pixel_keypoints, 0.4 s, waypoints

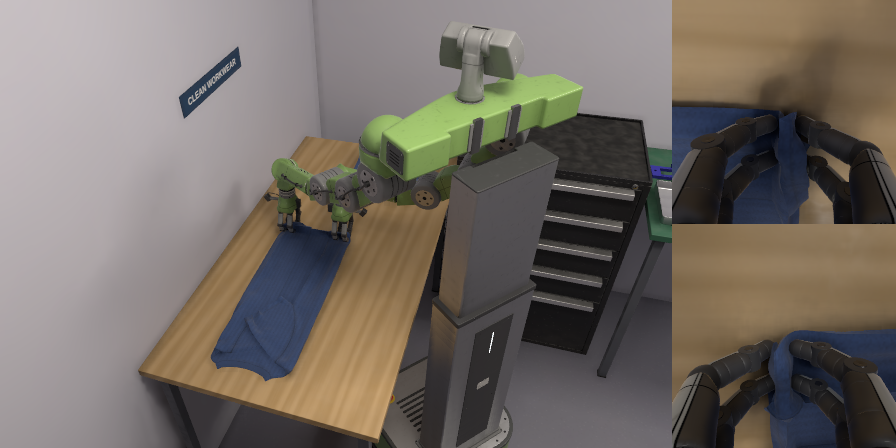R 25 44 2039, 2 80 60, -30 57 -76, 11, tips 19 -15 145, 18 13 144, -18 13 144, -18 -14 145. L -171 12 2090, 2 80 60, 31 -58 75, 14, tips 19 16 146, 18 -14 145, -18 -12 144, -18 14 145. Base. Camera 1344, -4 -77 -63

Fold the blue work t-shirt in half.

R505477501508512506504524497t499490502i500514504m500514504r500489502 L451466501456500504451511497t500508502i500489502m500486503r500513503
